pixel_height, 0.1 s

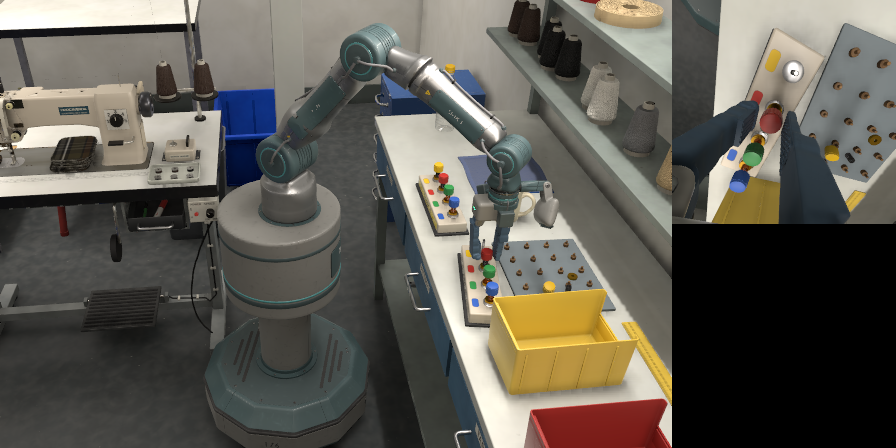R 358 942 1273, -1 100 -1, 99 1 10, 33. Camera 1025, 0 56 83, 100 0 0

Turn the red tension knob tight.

R491250083501440500500
